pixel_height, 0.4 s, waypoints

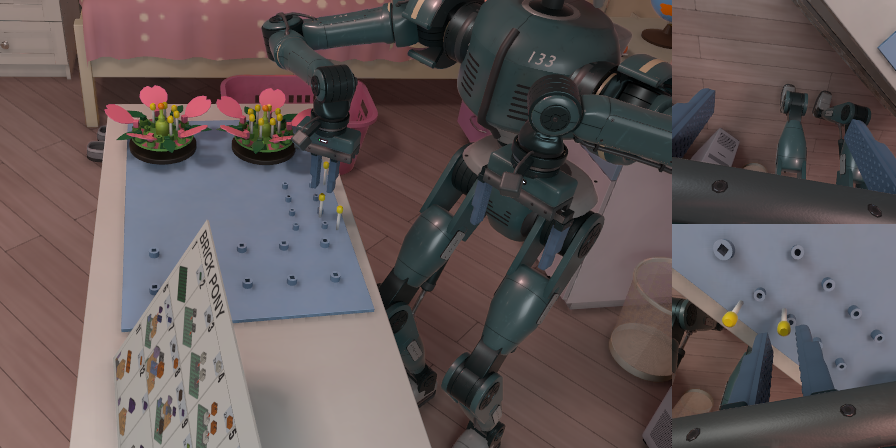R 53 767 1113, 1 100 0, -93 1 38, 21. L 308 601 777, 0 100 0, -67 0 74, 110. Base. Camera 858, 6 61 79, 99 -10 0

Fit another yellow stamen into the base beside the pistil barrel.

R321193065 L510236257 B500500500
